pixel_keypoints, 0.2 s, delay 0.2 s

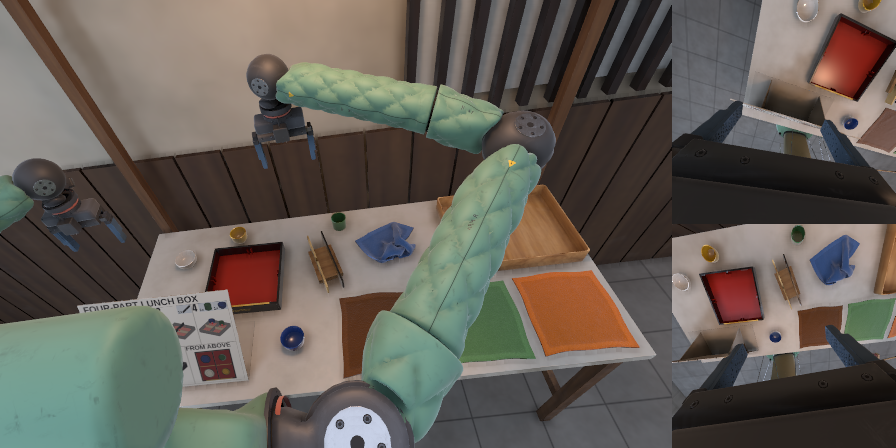R -117 -164 901, 11 67 74, 98 -19 3, 110. L -605 44 921, 11 67 74, 98 -19 3, 110. Base. Camera 1878, -10 -66 -74

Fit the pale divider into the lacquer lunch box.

R444353529433420526477407527 L231475498288517498237532498 B500500500
